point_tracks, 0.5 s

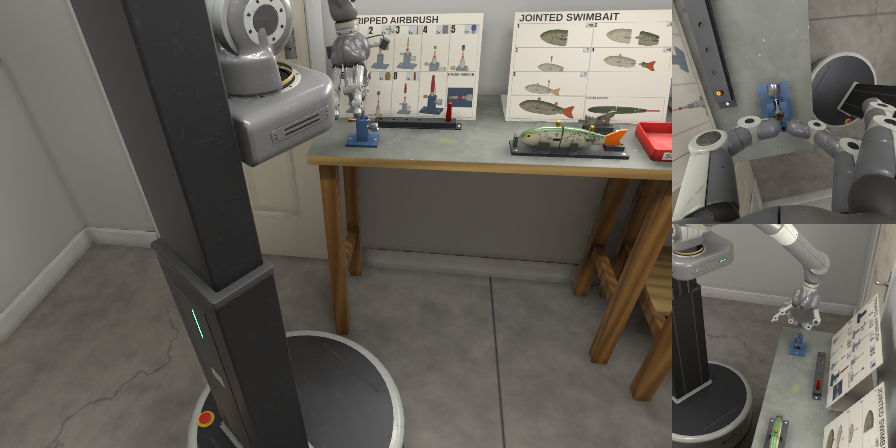R 64 -330 1272, 19 86 47, -36 50 -78, 6, tips 0 -16 158, 30 108 170, 0 13 160, -30 107 169. Base. Camera 1471, -7 -79 -62
0: (350.9, 54.7, 1.216)
1: (360.3, 99.1, 1.282)
2: (357.2, 102.0, 1.261)
3: (0.000, -0.016, 0.158)
4: (0.030, 0.108, 0.170)
5: (0.000, 0.013, 0.160)
6: (-0.030, 0.107, 0.169)
base: (0.000, 0.000, 0.000)

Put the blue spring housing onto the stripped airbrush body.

0: (351.8, 60.1, 1.225)
1: (360.6, 104.2, 1.289)
2: (358.2, 106.5, 1.273)
3: (0.000, -0.015, 0.157)
5: (0.000, 0.010, 0.159)
